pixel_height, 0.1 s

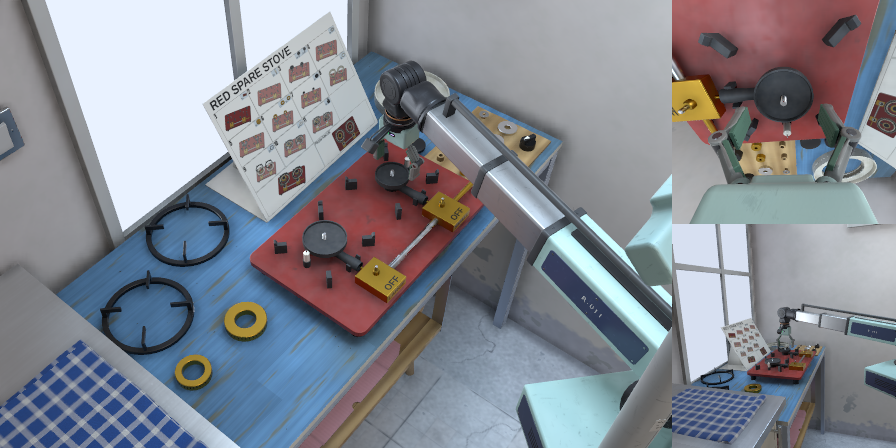R 131 1143 1169, 0 100 0, -74 0 67, 86. Base. Camera 1241, 0 75 66, 100 0 0

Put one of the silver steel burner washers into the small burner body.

R412146113500530500488 B500500500
